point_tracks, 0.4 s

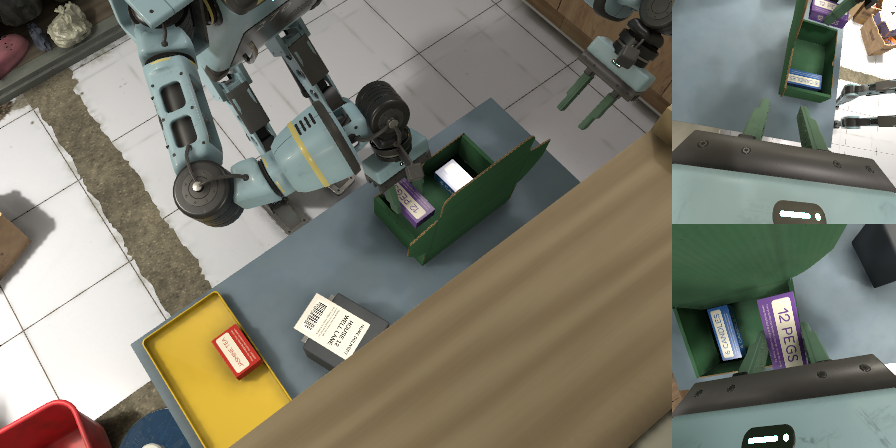R 130 -48 1111, 28 64 72, -79 58 -22, 44. L 419 -193 1062, -48 66 57, -60 -73 34, 39. Base. Camera 1914, -6 -41 -91
0: (392.7, 148.9, 1.025)
1: (419.5, 186.8, 1.118)
2: (393.0, 206.7, 1.104)
10: (626.3, 56.0, 0.993)
11: (562.1, 101.3, 1.072)
12: (587.0, 123.8, 1.051)
base: (0.000, 0.000, 0.000)

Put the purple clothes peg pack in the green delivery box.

0: (408.4, 150.4, 1.049)
1: (432.5, 188.3, 1.141)
2: (409.2, 206.0, 1.129)
10: (626.0, 56.2, 0.993)
11: (561.9, 101.4, 1.072)
12: (586.8, 124.0, 1.052)
